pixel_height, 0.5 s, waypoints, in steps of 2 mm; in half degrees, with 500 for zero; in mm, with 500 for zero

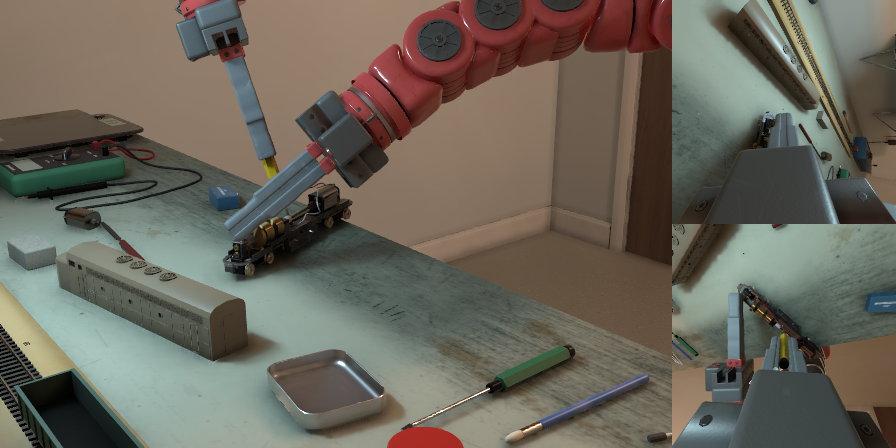R -75 191 803, 29 95 -15, -10 18 98, 10. L -91 240 711, -77 57 -27, -61 -78 11, 0. Camera 1140, -1 32 95, 100 3 0

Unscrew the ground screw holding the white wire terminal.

R264146474500500500491 L240226449501500500500
